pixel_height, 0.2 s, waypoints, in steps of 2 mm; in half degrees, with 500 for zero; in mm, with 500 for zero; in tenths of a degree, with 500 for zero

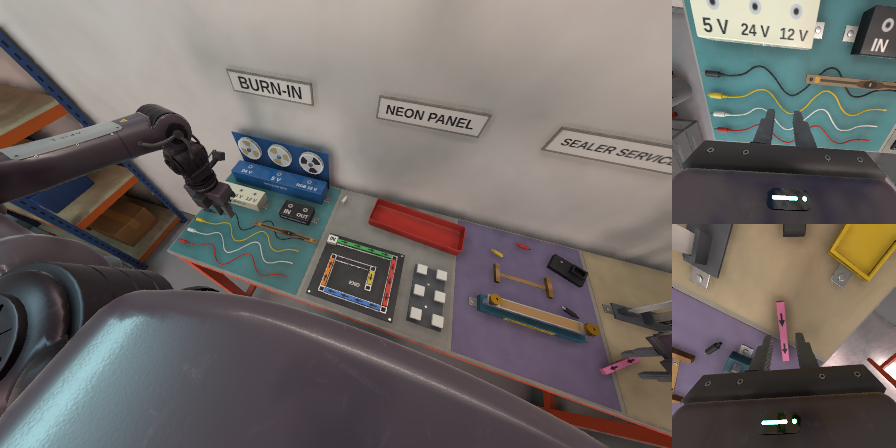R 694 607 8, 0 100 0, 27 0 -96, 32. L -336 550 397, 0 100 0, 95 0 -32, 26. Base. Camera 1473, 0 84 54, 100 0 0

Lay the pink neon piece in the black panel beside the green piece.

R636363432 L224211462 B500500500
